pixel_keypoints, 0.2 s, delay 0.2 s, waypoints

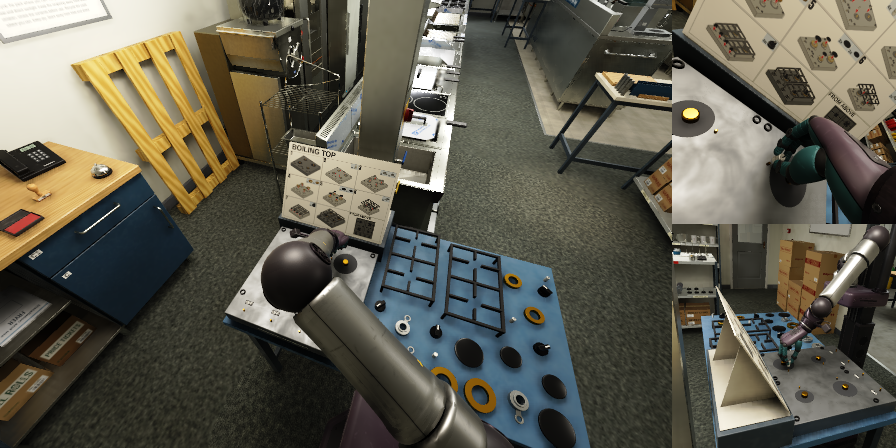R -15 101 946, 0 66 75, 34 -71 62, 3, tips 16 38 125, 24 56 125, 7 54 125, -10 43 56, -22 42 51. Base. Camera 885, 0 -66 -75

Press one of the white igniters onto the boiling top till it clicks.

R495510505494543507495539500t499511496i498495498m499494498r500500500l501499501 B500500500
